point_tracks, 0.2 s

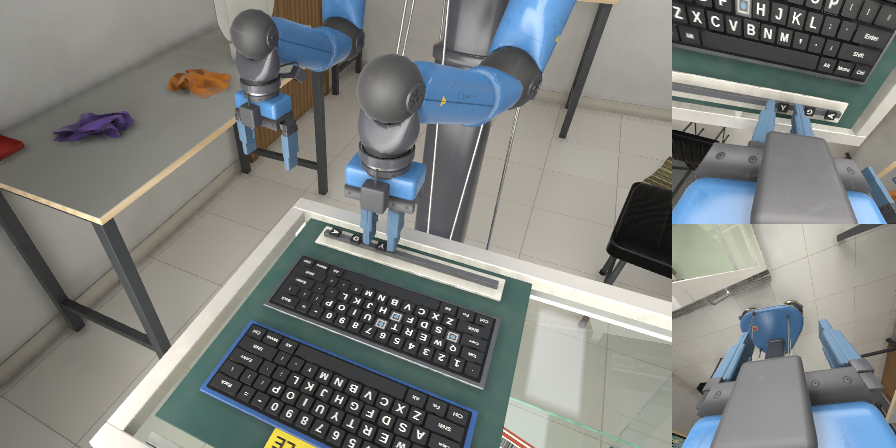R -128 -136 874, 2 76 65, -83 -36 44, 94. L 66 17 654, 2 76 65, -90 -26 34, 26. Base. Camera 1485, -2 -75 -66
0: (261.3, 94.0, 0.796)
1: (292.0, 161.4, 0.849)
2: (247.0, 144.4, 0.898)
10: (384.6, 165.2, 0.576)
11: (365.8, 230.6, 0.662)
12: (395.6, 239.2, 0.647)
base: (0.000, 0.000, 0.000)

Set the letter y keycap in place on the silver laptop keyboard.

0: (261.2, 94.0, 0.796)
1: (292.0, 161.4, 0.849)
2: (247.0, 144.4, 0.899)
10: (385.4, 165.0, 0.577)
11: (366.7, 230.2, 0.663)
12: (396.4, 238.8, 0.648)
